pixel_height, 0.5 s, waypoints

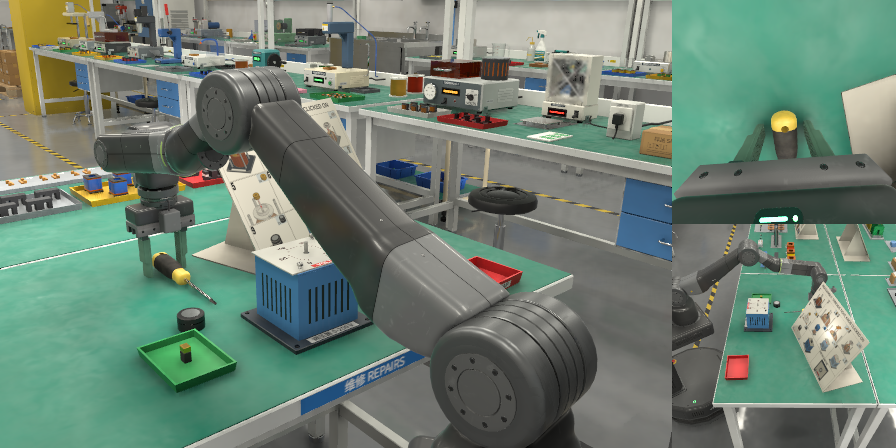R -310 454 1087, 0 100 0, 75 0 66, 55. Base. Camera 469, 0 32 95, 100 -1 0

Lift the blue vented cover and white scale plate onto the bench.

R164265015500500500555 B500500500
